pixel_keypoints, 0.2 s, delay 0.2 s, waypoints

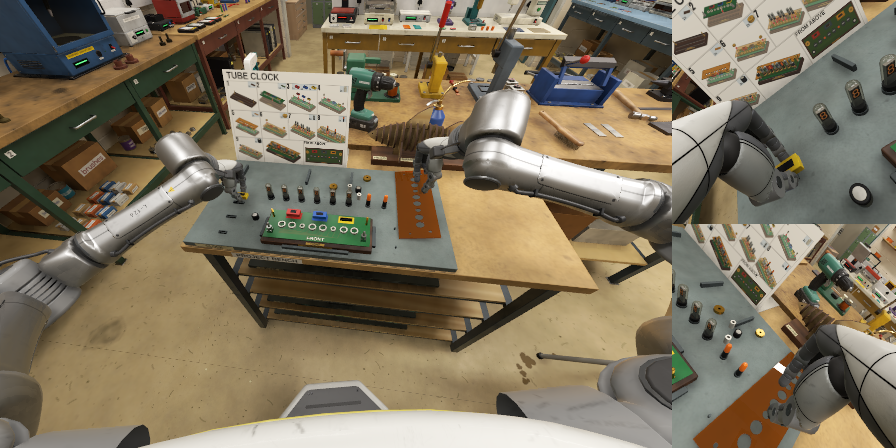R 214 -104 597, 0 65 76, -22 -75 63, 13, tips 15 30 135, 16 71 135, 7 47 81, -11 43 72. L -289 -89 720, 0 65 76, -12 76 -64, 3, tips 17 -38 133, 17 -67 136, 7 -47 72, -11 -44 64. Base. Head -4 50. Camera 554, 0 -64 -77

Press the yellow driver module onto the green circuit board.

R579363536571433533563422528t500499500i500501500m500500500r500500500 L420402444430458456431452448t505459478i510547471m500499496r500498496 B500500501 E505499
